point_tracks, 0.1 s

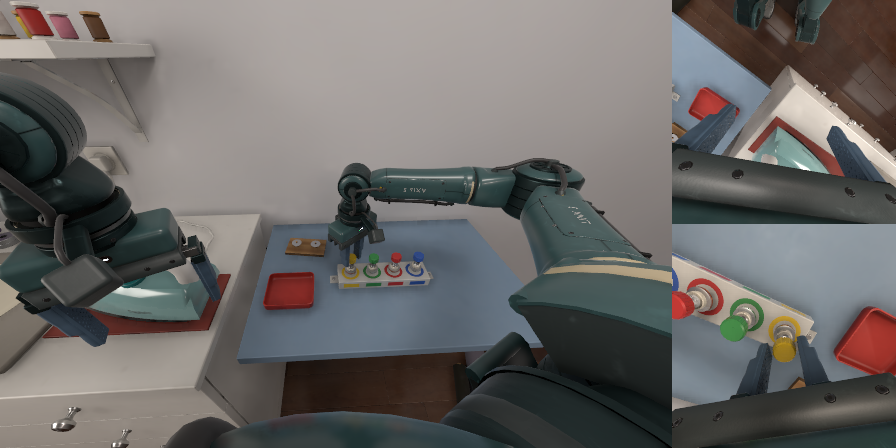R 39 84 566, 1 79 61, -76 40 -52, 32. L -215 104 273, 0 80 61, -88 29 -38, 110. Base. Camera 495, 0 -80 -61
0: (352.4, 217.8, 0.493)
1: (357.7, 251.4, 0.579)
2: (342.9, 261.2, 0.552)
10: (94.2, 232.7, 0.200)
11: (89.3, 333.9, 0.248)
12: (216.0, 287.2, 0.298)
base: (0.000, 0.000, 0.000)

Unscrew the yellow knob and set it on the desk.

0: (352.4, 217.7, 0.493)
1: (360.2, 254.5, 0.570)
2: (340.5, 257.9, 0.561)
10: (94.1, 232.7, 0.200)
11: (89.3, 333.9, 0.248)
12: (216.0, 287.2, 0.298)
